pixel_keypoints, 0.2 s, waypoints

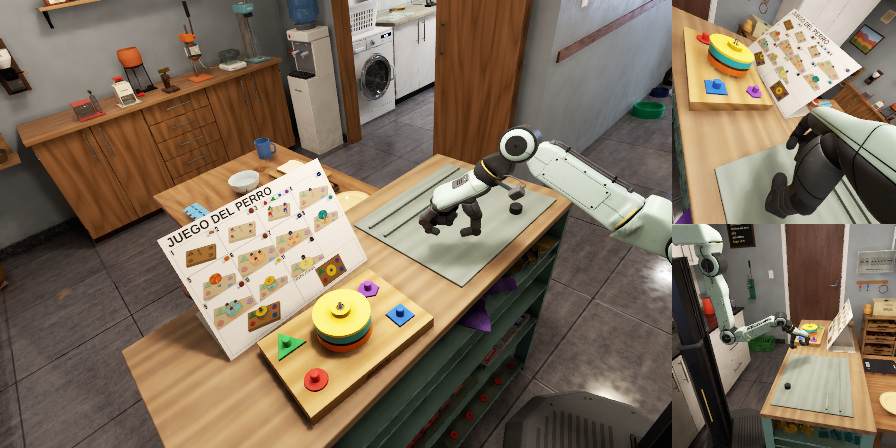R 276 27 907, 12 79 60, -97 -4 24, 27, tips 22 24 128, 22 89 130, 8 52 89, -13 49 80. Base. Camera 1590, -13 -79 -59

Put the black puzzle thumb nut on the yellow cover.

R632441537636503536620501534t500500500i500500500m500500500r500500500 B500500500
